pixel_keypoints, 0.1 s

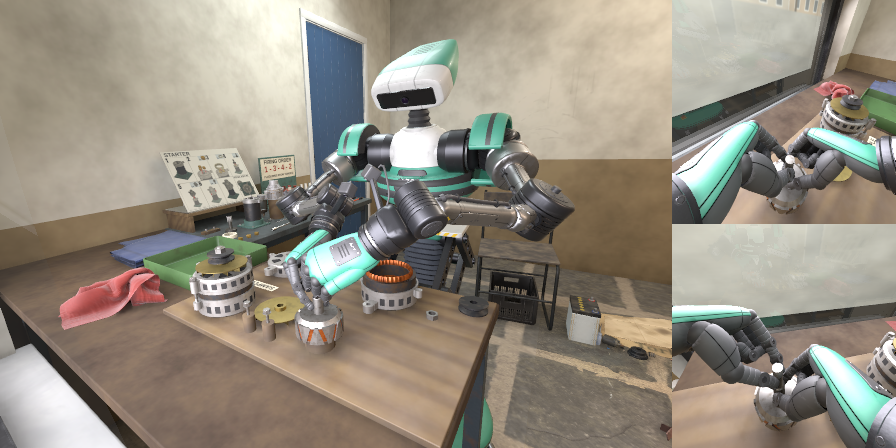R -34 137 566, 29 90 -31, -90 15 -41, 4, tips 15 34 124, 16 60 125, 6 45 63, -10 43 56, -22 42 51. L -32 103 546, -24 61 75, 90 -14 40, 1, tips 15 -35 124, 16 -56 126, 7 -45 63, -10 -43 56, -22 -42 51. Base. Camera 371, -5 -97 -25

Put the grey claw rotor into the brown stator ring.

R463519499484610496475613500t505537481i507465481m500500500r500500500l500500500 L496525497484584496476587500t506465482i508536478m500500500r500500500l500500500 B500500500
